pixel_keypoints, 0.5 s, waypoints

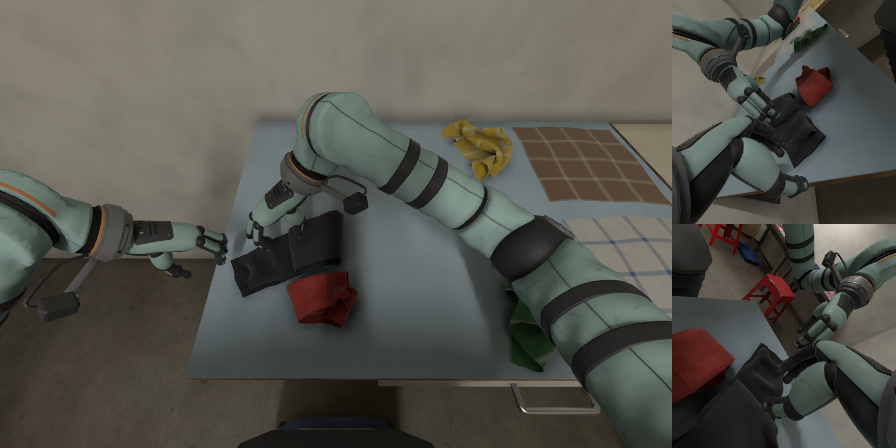R -87 25 443, 1 57 82, -94 27 -18, 30, tips 12 18 105, 18 61 105, 3 61 105. L -203 63 419, 5 56 83, -88 41 -23, 38, tips 13 -14 105, 17 -64 105, 4 -65 106. Base. Head 0 38. Camera 567, 0 -58 -82

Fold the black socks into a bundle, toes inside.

R480429494502507488468512502t500500500i500499500m500499500 L321493499348573499386547500t500501500i500499499m500500500 B500500500 E501500
